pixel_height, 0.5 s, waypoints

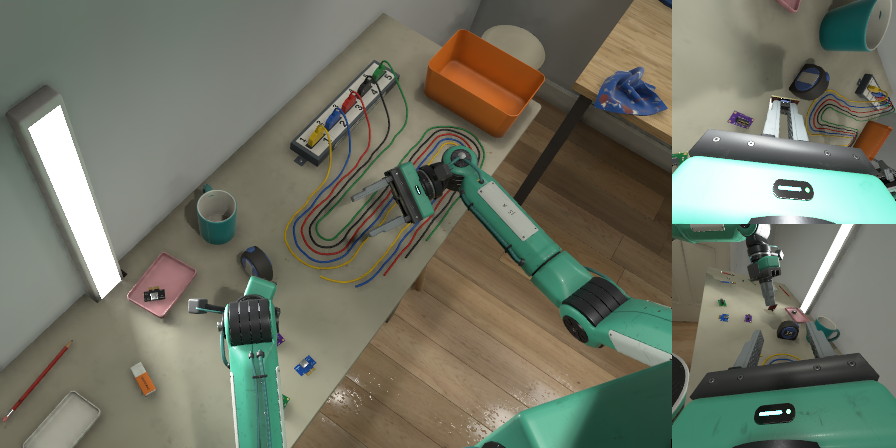R 190 1050 661, -86 17 -48, -49 -49 72, 64. L -10 1131 507, 1 83 56, 29 -53 79, 12. Camera 1219, 11 85 51, 99 -13 0

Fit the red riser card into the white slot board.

R365214169500500500500 L249314081493512572488
